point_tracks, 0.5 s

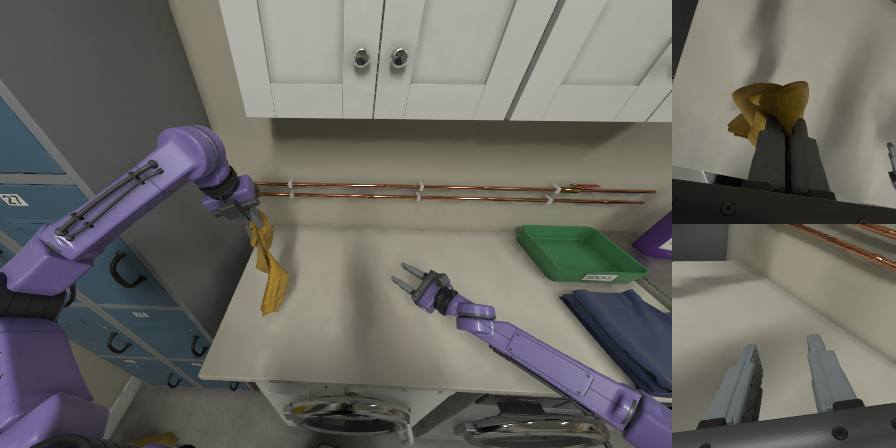R 192 147 663, -61 -33 72, 65 -74 20, 40. L -194 -5 537, 19 54 82, 96 -28 -3, 8. Base. Head 11 40. Camera 673, 0 -76 -64
0: (438.1, 295.7, 0.576)
1: (394.0, 280.7, 0.656)
2: (405.9, 264.8, 0.669)
10: (224.7, 187.6, 0.439)
11: (259.8, 219.4, 0.537)
12: (248.8, 222.7, 0.538)
base: (0.000, 0.000, 0.000)
head: (0.200, 0.700)

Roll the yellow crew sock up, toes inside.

0: (438.2, 295.8, 0.576)
1: (394.0, 280.7, 0.656)
2: (405.9, 264.9, 0.668)
10: (232.3, 155.3, 0.391)
11: (272.9, 192.9, 0.491)
12: (262.7, 198.0, 0.492)
